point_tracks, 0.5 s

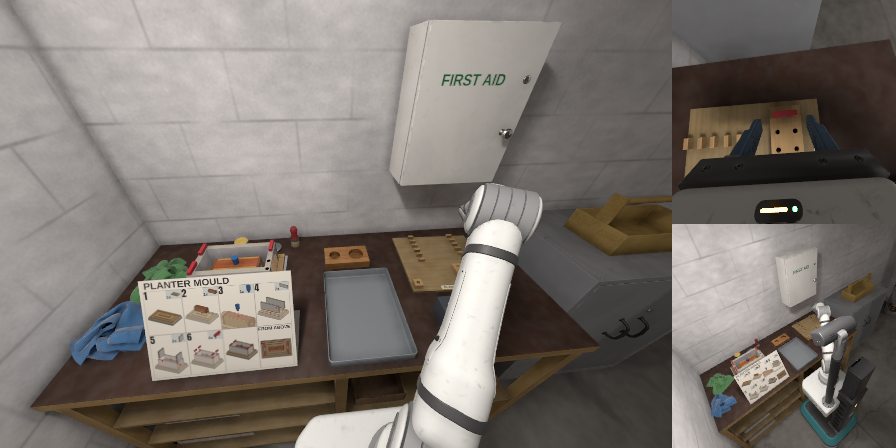R 572 108 845, 55 66 51, 6 58 -81, 64. Base. Head -5 36. Camera 704, 0 -81 -59
0: (479.5, 231.3, 0.784)
1: (480.1, 244.2, 0.879)
2: (493.5, 259.5, 0.812)
base: (0.000, 0.000, 0.000)
head: (-0.086, 0.627)

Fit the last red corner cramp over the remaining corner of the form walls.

0: (480.4, 237.0, 0.799)
1: (480.9, 249.1, 0.895)
2: (494.1, 264.5, 0.827)
